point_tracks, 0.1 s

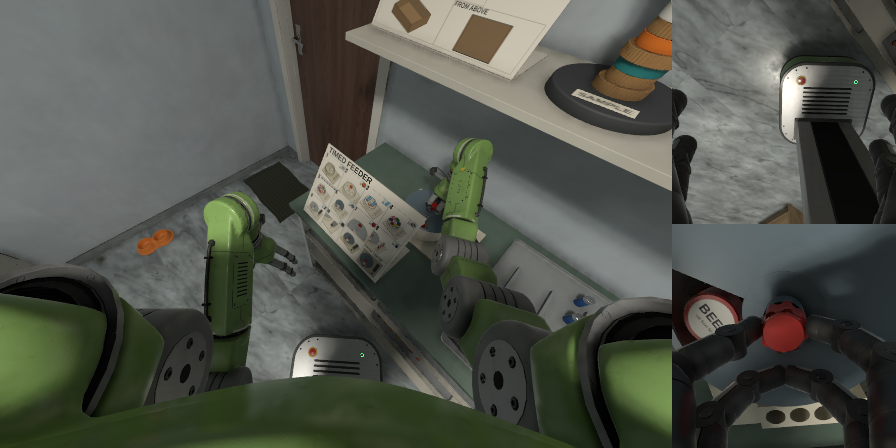R 373 -59 828, 0 53 85, 81 -49 31, 25, tips 19 -20 146, 18 21 146, -18 5 141, -18 -5 141. L -195 118 635, 0 53 85, 100 5 -3, 126, tips 18 74 147, 18 -74 147, -18 -74 147, -18 74 147. Base. Camera 781, 0 -53 -85
0: (450.3, 185.2, 0.726)
1: (431.9, 209.9, 0.821)
2: (440.1, 204.2, 0.835)
3: (0.019, -0.020, 0.146)
4: (0.018, 0.021, 0.146)
5: (-0.018, 0.005, 0.141)
6: (-0.018, -0.005, 0.141)
10: (253.3, 245.7, 0.533)
11: (291.9, 265.9, 0.633)
12: (240.9, 263.1, 0.637)
13: (0.018, 0.074, 0.147)
14: (0.018, -0.074, 0.147)
15: (-0.018, -0.074, 0.147)
16: (-0.018, 0.074, 0.147)
base: (0.000, 0.000, 0.000)

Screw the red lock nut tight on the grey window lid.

0: (450.5, 185.1, 0.726)
1: (433.3, 209.0, 0.823)
2: (439.1, 204.9, 0.833)
3: (0.019, -0.021, 0.146)
4: (0.018, 0.021, 0.147)
5: (-0.018, 0.006, 0.141)
6: (-0.018, -0.006, 0.141)
10: (253.4, 245.7, 0.533)
11: (292.0, 265.9, 0.633)
12: (241.0, 263.1, 0.637)
